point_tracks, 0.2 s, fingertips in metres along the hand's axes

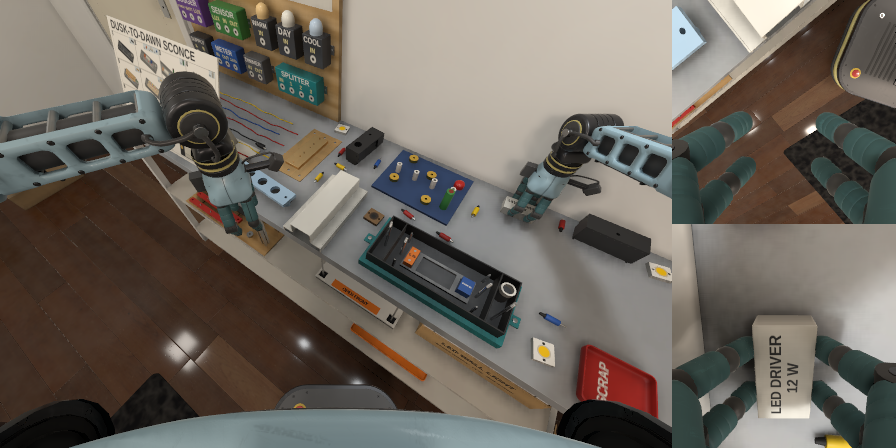R 461 -41 686, 0 57 82, -50 71 -49, 34, tips 19 -25 131, 19 26 131, -19 25 131, -19 -25 131. L -170 -17 518, 0 54 84, 29 81 -51, 42, tips 18 29 131, 19 -29 131, -19 -29 131, -19 29 131. Base. Head 0 55. Camera 1366, 0 -57 -82
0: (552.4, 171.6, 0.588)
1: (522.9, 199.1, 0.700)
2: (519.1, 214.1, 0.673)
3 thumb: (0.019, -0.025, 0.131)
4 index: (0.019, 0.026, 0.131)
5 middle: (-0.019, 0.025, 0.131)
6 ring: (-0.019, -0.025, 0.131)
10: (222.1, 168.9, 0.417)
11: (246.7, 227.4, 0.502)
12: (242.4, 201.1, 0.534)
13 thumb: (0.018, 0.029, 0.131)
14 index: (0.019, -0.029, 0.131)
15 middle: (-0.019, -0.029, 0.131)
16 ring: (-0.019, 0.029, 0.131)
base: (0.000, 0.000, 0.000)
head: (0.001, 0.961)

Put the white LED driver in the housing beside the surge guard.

0: (562.9, 159.7, 0.556)
1: (529.8, 192.5, 0.665)
2: (527.1, 203.6, 0.646)
3 thumb: (0.019, -0.012, 0.126)
4 index: (0.019, 0.006, 0.124)
5 middle: (-0.019, 0.004, 0.124)
6 ring: (-0.019, -0.005, 0.124)
10: (221.9, 169.0, 0.417)
11: (246.5, 227.4, 0.502)
12: (242.3, 201.2, 0.534)
16 ring: (-0.019, 0.028, 0.131)
